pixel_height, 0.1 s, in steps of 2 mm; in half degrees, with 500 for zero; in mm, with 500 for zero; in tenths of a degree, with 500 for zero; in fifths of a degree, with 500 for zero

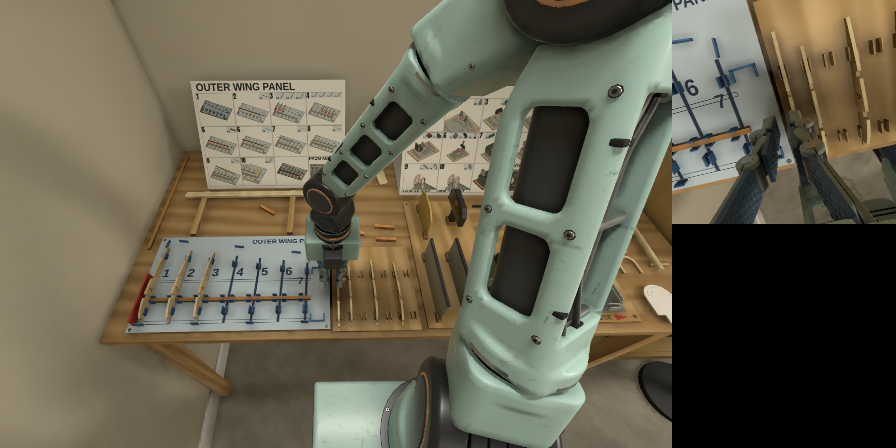R -8 607 329, -1 100 0, 100 1 1, 13. Base. Head -1 52. Camera 1536, 0 78 62, 100 0 0

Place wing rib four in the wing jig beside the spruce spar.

R337278464500500499500
